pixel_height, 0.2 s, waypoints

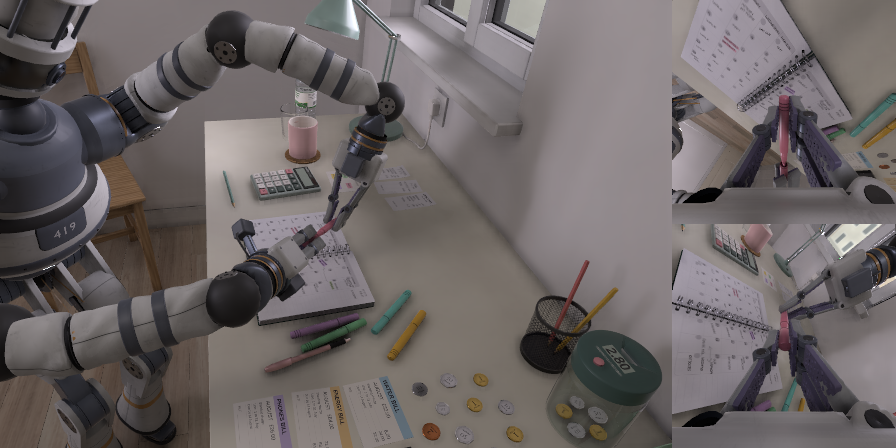R -25 500 627, 37 29 88, 69 -72 -4, 11. L 23 523 736, -32 93 -19, 88 22 -42, 12. Camera 635, 3 59 81, 100 -4 0

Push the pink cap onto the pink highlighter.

R310238131500500499489 L335216112500500500488
